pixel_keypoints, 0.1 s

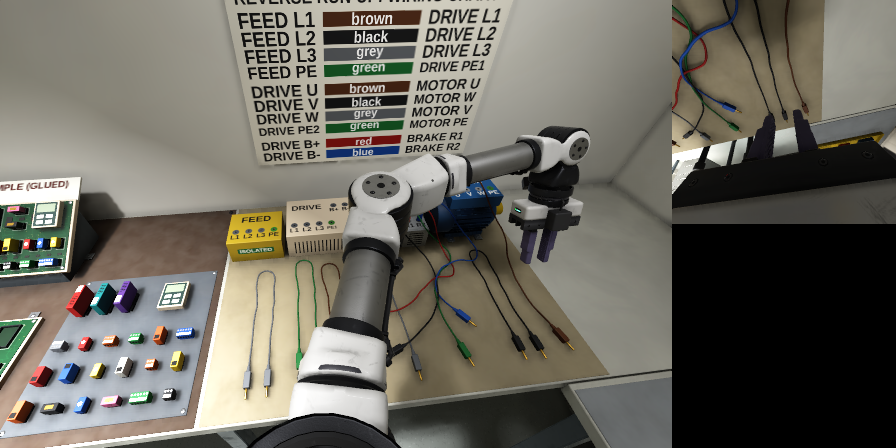R 412 66 618, 6 92 40, 99 -9 6, 26. Base. Head -6 43. Camera 608, 0 -73 -69

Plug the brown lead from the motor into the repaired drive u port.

R708487532693574502714568505
